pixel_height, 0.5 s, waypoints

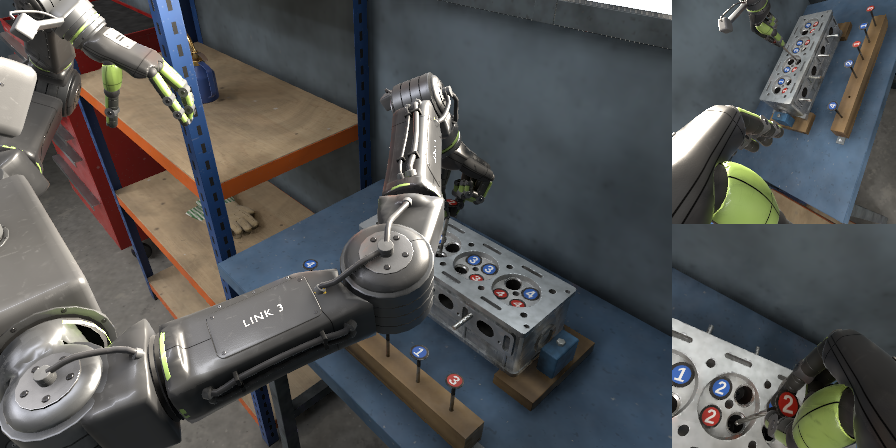R 158 517 712, -12 98 -13, 89 16 43, 0, tips 15 35 123, 17 53 125, 6 45 65, -10 42 58, -21 41 52. L -316 346 763, 0 100 -1, -100 0 3, 96, tips 15 12 123, 21 -106 124, 4 -106 125, -13 -107 122, -28 -104 102. Base. Camera 718, -4 60 80, 100 6 0

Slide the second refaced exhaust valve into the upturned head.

R450214194500500500501t501505499i501496498m500500500r501499500l500500500 L147118372 B500500500
